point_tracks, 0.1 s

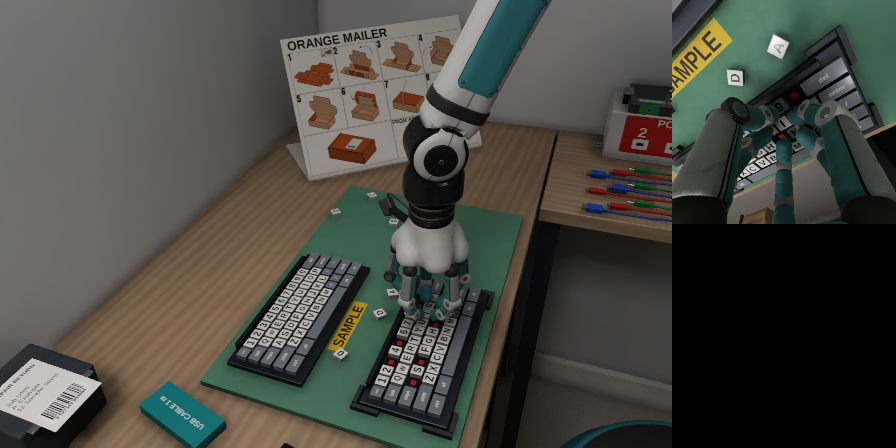R 132 115 860, 5 83 55, 92 18 -34, 26, tips 0 -21 146, 19 -6 146, 12 17 146, -12 17 146, -20 -6 146. Camera 625, -4 -83 -55
0: (429.2, 234.3, 0.794)
1: (410.4, 298.7, 0.868)
2: (441.3, 305.7, 0.852)
3: (0.000, -0.021, 0.146)
4: (0.019, -0.006, 0.146)
5: (0.012, 0.017, 0.146)
6: (-0.012, 0.017, 0.146)
7: (-0.020, -0.006, 0.146)

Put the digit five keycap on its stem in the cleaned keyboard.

0: (426.7, 222.9, 0.806)
1: (408.7, 286.3, 0.882)
2: (438.6, 295.1, 0.862)
4: (0.021, -0.007, 0.146)
6: (-0.013, 0.017, 0.146)
7: (-0.021, -0.007, 0.146)
